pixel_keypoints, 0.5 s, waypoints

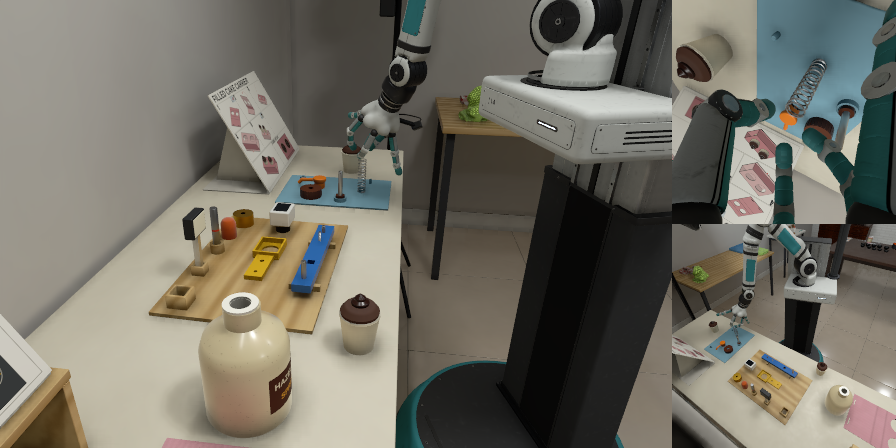R 74 -202 1328, -36 60 71, -74 28 -61, 37, tips 0 -27 147, 108 -35 133, 16 22 147, -16 21 147, -110 -35 132. Base. Camera 519, 1 -90 -43

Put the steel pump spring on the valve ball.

R546345506533393503520398507t500504499i504499496m498497499r502497499l498499498 B500500500
